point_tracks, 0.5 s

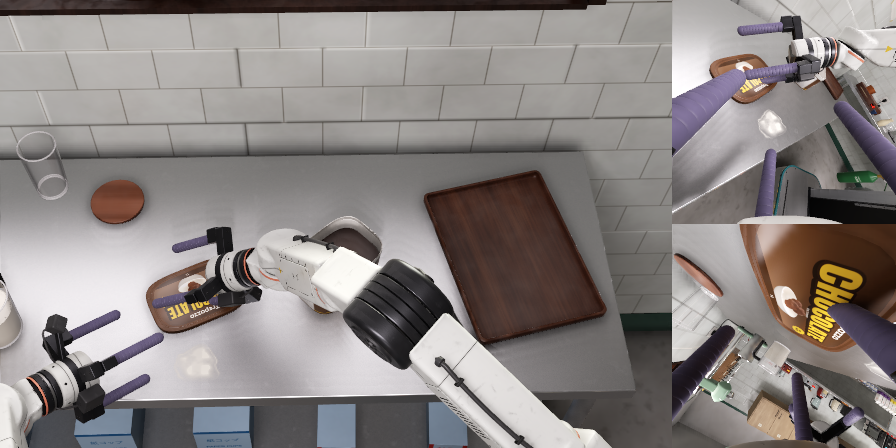R -272 107 1637, -78 20 59, 59 55 59, 115. L -318 194 1491, 68 -33 65, 60 -24 -76, 116. Camera 1463, 1 -56 -83
0: (229.2, 272.0, 1.566)
1: (153.3, 263.9, 1.597)
2: (206.3, 302.7, 1.676)
10: (71.6, 377.0, 1.413)
11: (156.1, 337.6, 1.439)
12: (118.5, 349.9, 1.543)

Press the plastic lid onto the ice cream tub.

0: (231.4, 283.8, 1.551)
1: (151.3, 289.5, 1.567)
2: (208.0, 320.0, 1.656)
10: (71.3, 377.0, 1.413)
11: (155.7, 337.5, 1.440)
12: (118.2, 349.9, 1.543)
